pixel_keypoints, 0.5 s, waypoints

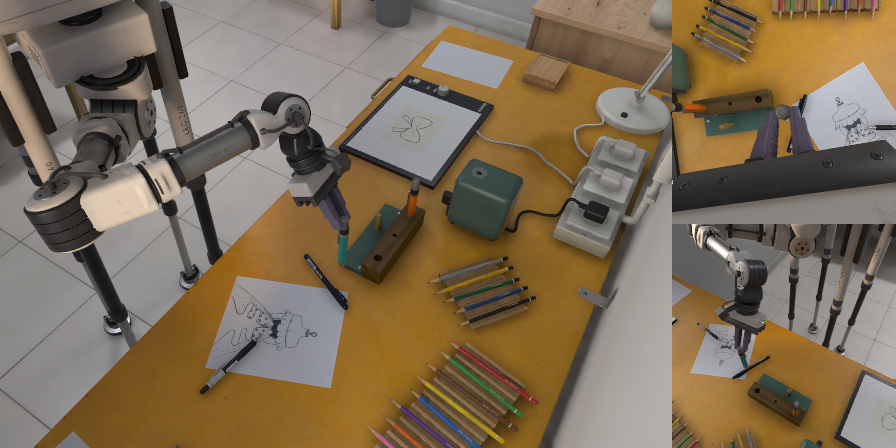R 7 -9 1037, 40 76 51, -49 65 -59, 16. Base. Camera 1825, 1 -66 -75

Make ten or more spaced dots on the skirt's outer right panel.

R514402529542469530538482535
